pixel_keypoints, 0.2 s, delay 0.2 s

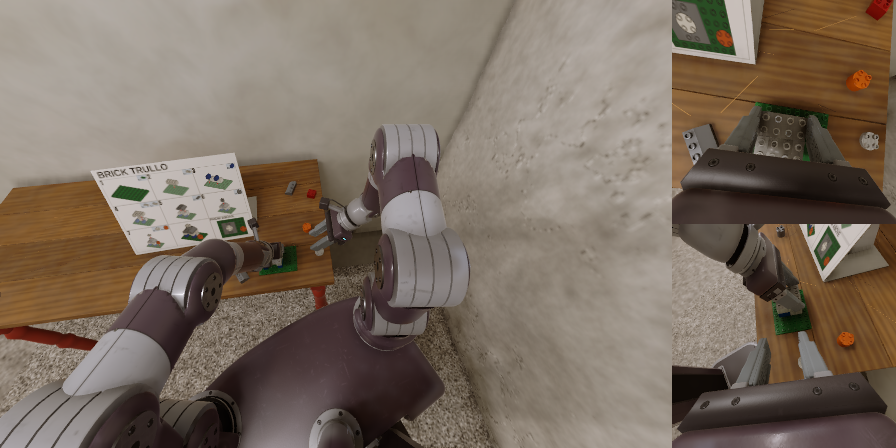R -62 49 754, -71 46 53, -13 -83 55, 40. L -219 86 837, -7 3 100, 99 -11 8, 62. Base. Camera 795, 0 -56 -83

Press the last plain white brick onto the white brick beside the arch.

R507495500479536500478510500 L428544512446537510424542511 B500500500
